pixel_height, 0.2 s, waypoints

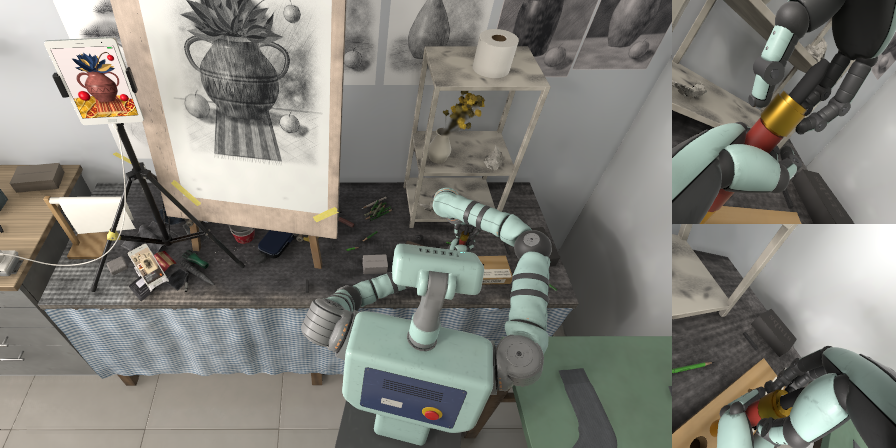R 430 1182 1004, 1 100 -3, 99 -1 15, 28, tips 13 18 104, 21 57 106, 5 59 106. L 481 1240 996, 100 9 0, 0 -4 -100, 0, tips 29 -55 86, 17 -33 55, 4 -33 54. Base. Camera 1382, 0 75 66, 100 0 0

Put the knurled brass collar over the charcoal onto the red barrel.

R464234200500500500501t500500500i500500500m500500499 L476246143500500500500t500499499i502492492m501491495 B500500500
